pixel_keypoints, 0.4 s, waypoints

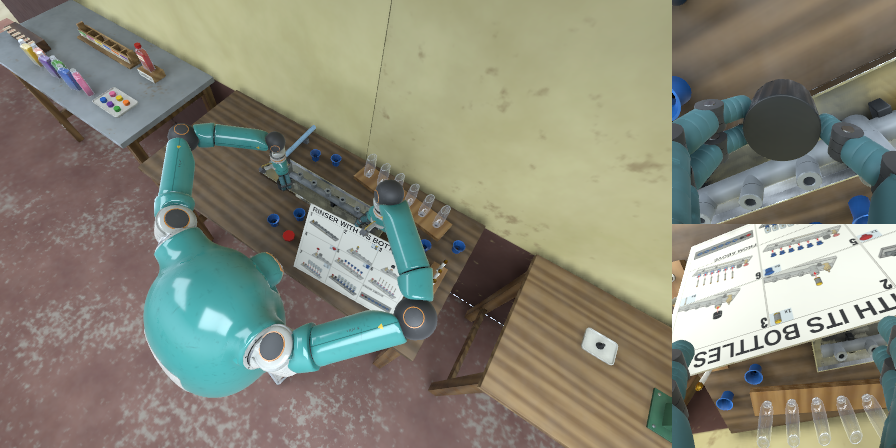R 127 38 1018, -2 48 88, -70 -63 33, 126, tips 0 -75 146, 12 74 147, -12 74 147. L -221 -178 1367, -2 49 87, -42 -80 44, 43, tips 0 30 145, 12 -30 147, -12 -30 147. Base. Camera 1219, 3 -48 -88

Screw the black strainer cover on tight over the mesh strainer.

R545488500 L445370499444397494453405504t500484496i500514497m500514497 B500500500
